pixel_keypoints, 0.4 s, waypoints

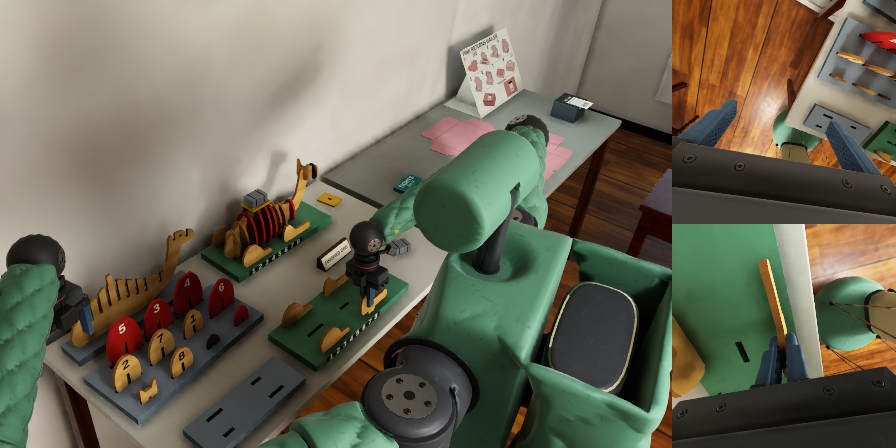R 86 211 1785, 4 84 54, 77 31 -55, 7. L -501 228 1193, -4 80 59, 47 -51 72, 110. Base. Camera 1296, 4 -80 -59

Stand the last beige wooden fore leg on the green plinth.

R528560502525610501531614504 L214612500 B500500500
